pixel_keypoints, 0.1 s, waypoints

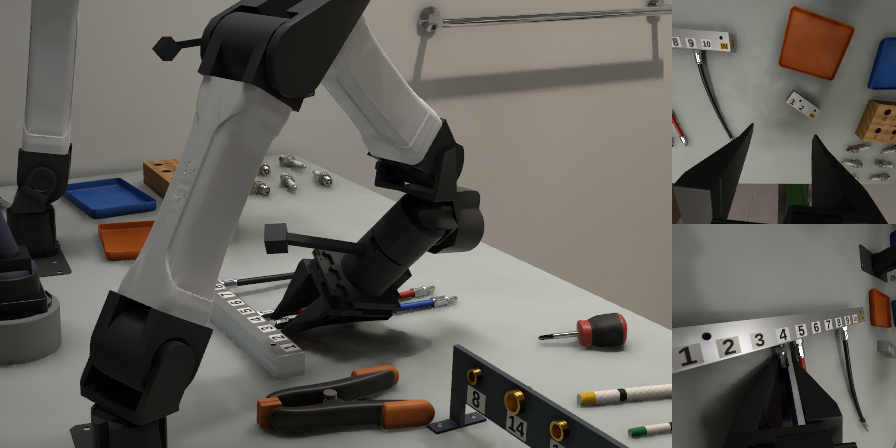R -56 104 1202, -58 60 54, -37 -79 49, 19. L -136 -119 1450, -3 95 31, -34 -30 89, 75. Camera 1278, 2 -95 -30

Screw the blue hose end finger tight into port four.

R509530505452653502445632496 L394224500
